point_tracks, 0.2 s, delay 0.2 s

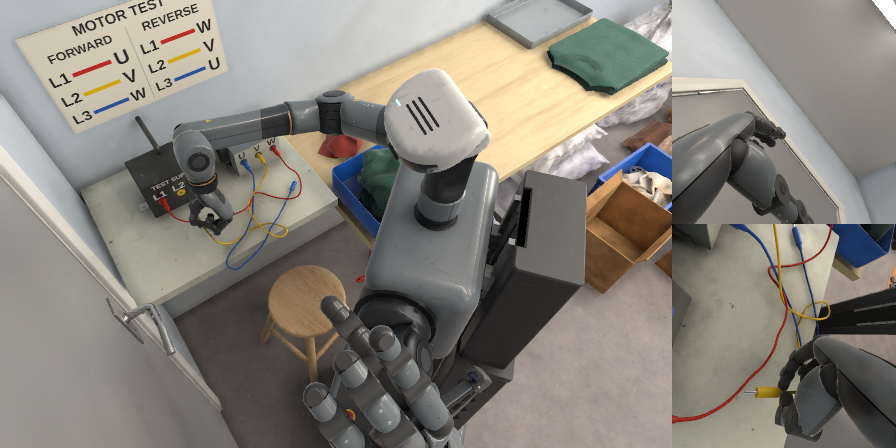R -318 10 1115, -56 69 46, 80 30 51, 0, tips 16 36 107, 24 51 109, 6 45 68, -13 41 61. L 9 73 317, -57 -81 -15, -17 -6 98, 96, tips 17 13 122, 29 -106 123, 6 -107 125, -18 -107 121. Base. Camera 986, -1 -56 -83
0: (224.4, 190.8, 1.059)
1: (198.0, 225.9, 1.109)
2: (206.0, 228.3, 1.120)
3: (0.016, 0.036, 0.107)
4: (0.024, 0.051, 0.109)
5: (0.006, 0.045, 0.068)
6: (-0.013, 0.041, 0.061)
10: (443.3, 459.3, 0.335)
11: (333.5, 309.9, 0.374)
12: (369.2, 359.8, 0.260)
13: (0.017, 0.013, 0.122)
14: (0.029, -0.106, 0.123)
15: (0.006, -0.107, 0.125)
16: (-0.018, -0.107, 0.121)
base: (0.000, 0.000, 0.000)

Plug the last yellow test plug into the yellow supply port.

0: (223.4, 189.7, 1.062)
1: (197.2, 224.8, 1.112)
2: (205.1, 227.3, 1.122)
3: (0.018, 0.040, 0.106)
4: (0.024, 0.047, 0.107)
5: (0.006, 0.044, 0.067)
6: (-0.013, 0.042, 0.059)
10: (443.3, 459.8, 0.335)
11: (333.4, 310.4, 0.374)
12: (368.9, 360.0, 0.260)
14: (0.029, -0.106, 0.124)
